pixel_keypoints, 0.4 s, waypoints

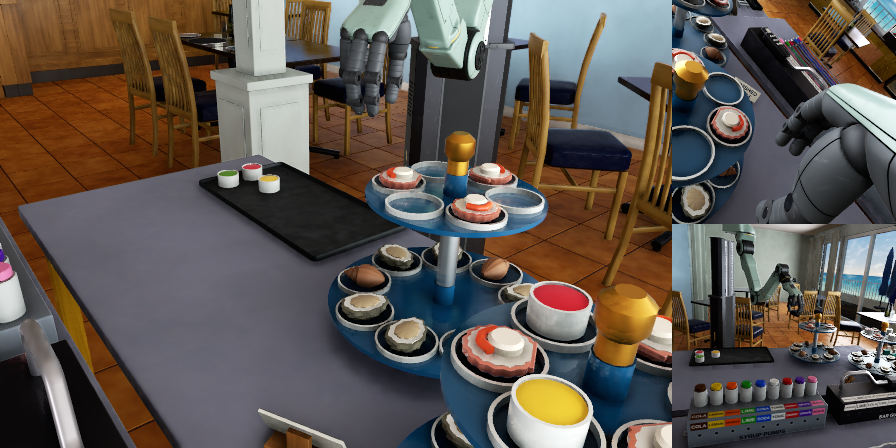R 66 -191 864, -2 91 42, -51 35 -78, 65, tips 19 14 148, 31 98 150, 8 98 150, -13 49 79. Base. Camera 517, 1 -90 -43

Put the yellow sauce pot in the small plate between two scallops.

R501236651512334640487351647t500500500m500499500r500500500 B500500500
